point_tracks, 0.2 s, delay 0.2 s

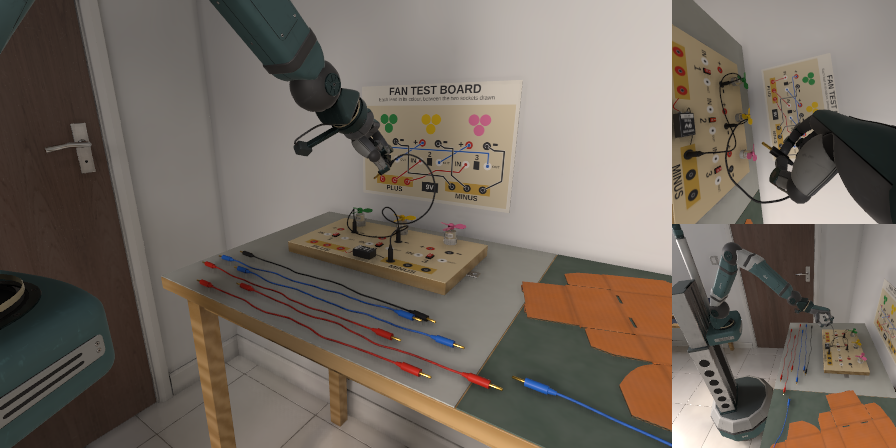R 104 -103 771, 62 72 29, 15 -48 86, 0, tips 19 36 106, 20 56 108, 7 45 62. Base. Camera 364, -3 -95 -31
0: (351.2, 117.6, 0.736)
1: (390.0, 170.4, 0.762)
2: (390.4, 166.5, 0.779)
3: (0.019, 0.036, 0.106)
4: (0.020, 0.056, 0.108)
5: (0.007, 0.045, 0.062)
base: (0.000, 0.000, 0.000)

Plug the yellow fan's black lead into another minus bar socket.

0: (360.2, 154.7, 0.738)
1: (411.2, 194.7, 0.756)
2: (409.6, 191.2, 0.775)
3: (0.021, 0.049, 0.099)
4: (0.021, 0.044, 0.100)
